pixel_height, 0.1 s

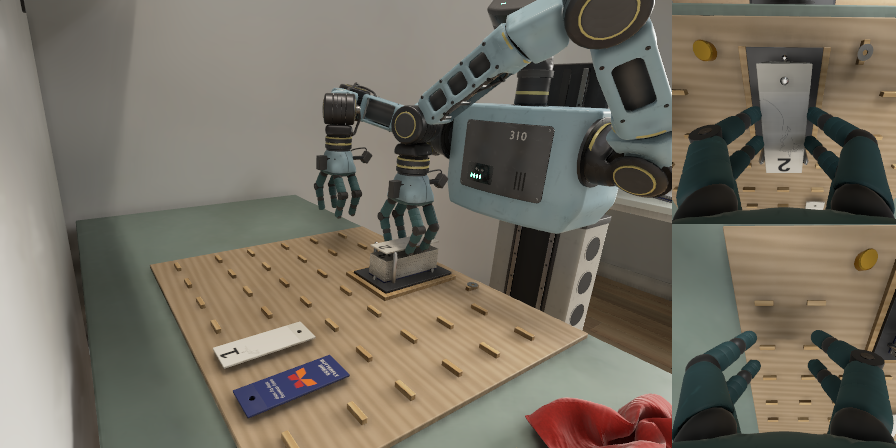R 9 256 915, 0 100 0, 54 0 -84, 56, tips 19 -36 131, 19 36 131, -19 36 131, -19 -35 131. L 144 272 740, 0 100 0, 54 0 -84, 44, tips 19 30 131, 19 -30 131, -19 -30 131, -19 30 131. Base. Camera 357, 1 31 95, 100 -3 0

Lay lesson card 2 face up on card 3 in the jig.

R336206101500500500501t500500500i500500500m500500500r500500500 L405243080500501500486t500496499i500508498m500508499r500492498 B500500500
